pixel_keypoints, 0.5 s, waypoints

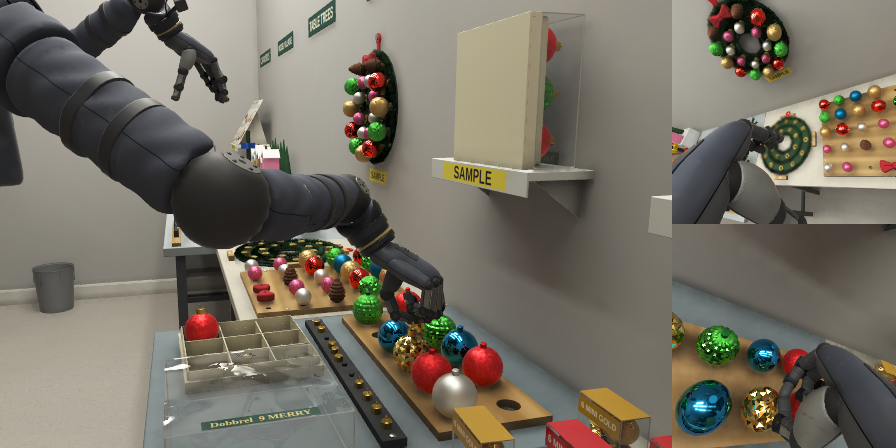R 119 155 880, 0 98 17, 98 3 -17, 0, tips 17 39 107, 20 51 108, 6 44 74, -10 40 66, -21 39 60. L -292 -276 1256, 0 98 18, -73 12 -68, 96, tips 15 12 123, 21 -106 124, 4 -106 125, -13 -107 122, -28 -104 102. Base. Camera 377, 0 -98 -18

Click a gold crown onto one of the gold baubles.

R578559505t502511493i502490493m500500497r500500496l500500497 L363222501341307500388310500 B500500500
